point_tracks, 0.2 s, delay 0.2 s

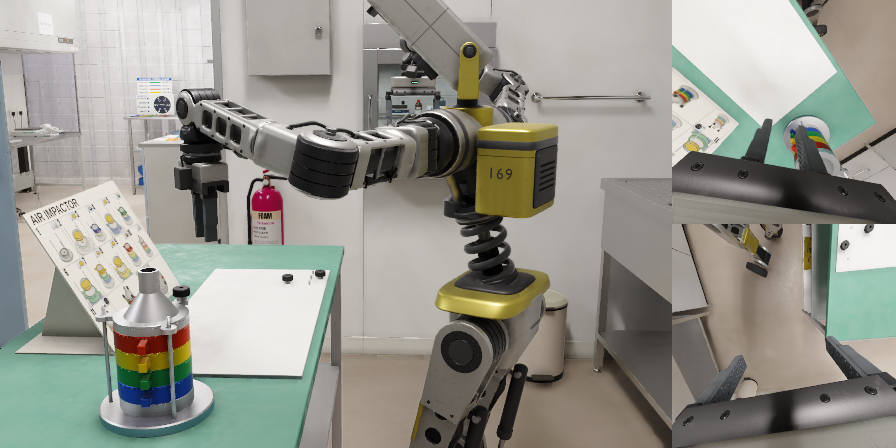R 201 -264 1803, 1 98 21, -100 2 -7, 110. L -220 14 1163, 1 98 20, 52 17 -84, 33. Base. Camera 496, -1 -98 -21
0: (412.2, 75.8, 1.777)
1: (435.9, 122.3, 1.807)
2: (386.9, 122.9, 1.798)
10: (201.3, 160.4, 1.138)
11: (210.9, 233.9, 1.140)
12: (199.6, 228.4, 1.185)
base: (0.000, 0.000, 0.000)

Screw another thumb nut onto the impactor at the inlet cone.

0: (412.2, 75.8, 1.777)
1: (435.9, 122.2, 1.807)
2: (386.9, 122.9, 1.798)
10: (223.5, 172.3, 1.233)
11: (239.5, 238.2, 1.250)
12: (213.7, 236.3, 1.267)
